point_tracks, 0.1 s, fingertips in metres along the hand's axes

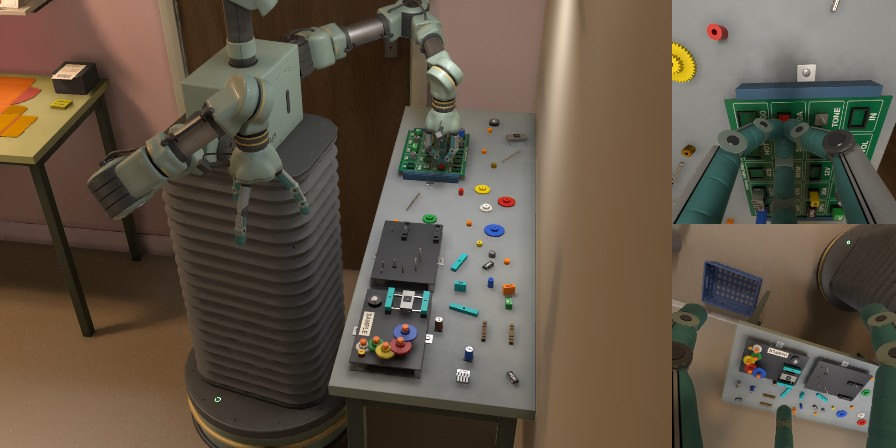R -140 -20 1473, 4 81 59, 38 -56 74, 142, tips 0 -82 147, 71 41 147, -71 41 147. L 283 -177 2109, 5 81 58, -96 21 -21, 0, tips 0 7 147, 6 -4 147, -7 -4 147. Base. Camera 1164, -4 -81 -59
0: (253.3, 157.3, 1.402)
1: (239.6, 237.0, 1.413)
2: (278.6, 189.5, 1.532)
3 thumb: (0.000, -0.082, 0.147)
4 index: (0.071, 0.041, 0.147)
5 middle: (-0.071, 0.041, 0.147)
10: (442.3, 116.9, 2.039)
11: (437.4, 157.5, 2.107)
12: (444.3, 156.1, 2.111)
13 thumb: (0.000, 0.007, 0.147)
14 index: (0.006, -0.004, 0.147)
15 middle: (-0.007, -0.004, 0.147)
base: (0.000, 0.000, 0.000)

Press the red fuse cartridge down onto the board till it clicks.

0: (253.1, 157.5, 1.402)
1: (239.2, 237.2, 1.412)
2: (278.4, 189.7, 1.532)
10: (441.8, 121.9, 2.048)
11: (436.7, 162.1, 2.116)
12: (443.6, 160.7, 2.120)
13 thumb: (0.000, 0.002, 0.145)
14 index: (-0.001, 0.000, 0.144)
15 middle: (0.000, 0.000, 0.144)
